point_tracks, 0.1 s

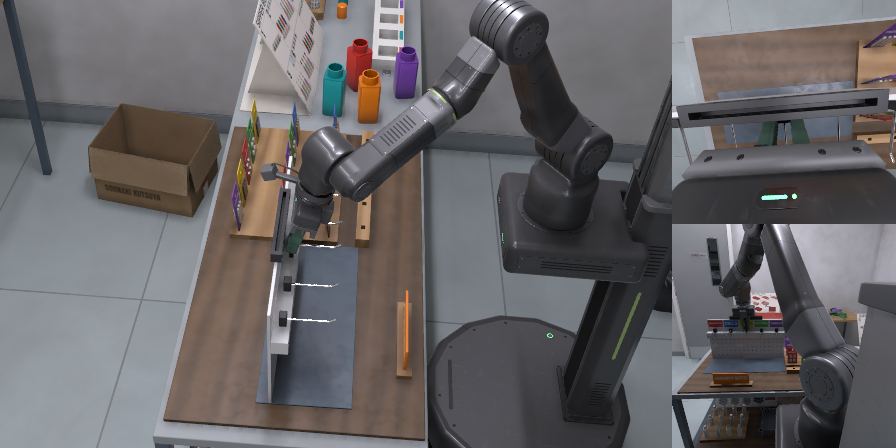R -80 34 1654, -31 69 66, 5 -68 73, 17. Base. Camera 1375, 4 -73 -68
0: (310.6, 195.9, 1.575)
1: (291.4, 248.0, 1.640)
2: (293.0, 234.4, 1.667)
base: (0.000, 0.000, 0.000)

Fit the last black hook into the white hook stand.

0: (310.4, 198.6, 1.580)
1: (291.8, 249.0, 1.648)
2: (293.1, 238.4, 1.669)
